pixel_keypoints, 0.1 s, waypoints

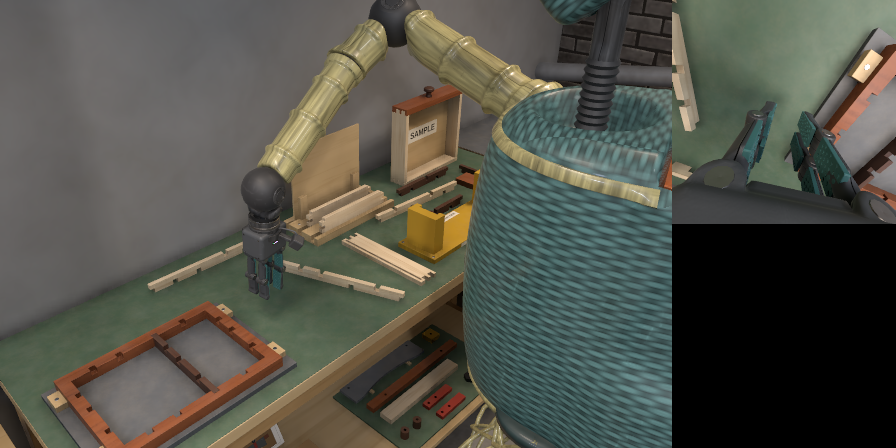R -150 127 1342, -4 84 54, -58 42 -70, 32. Base. Camera 876, -2 -86 -51

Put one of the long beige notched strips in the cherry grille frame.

R450502521457563520443579521 B501500500
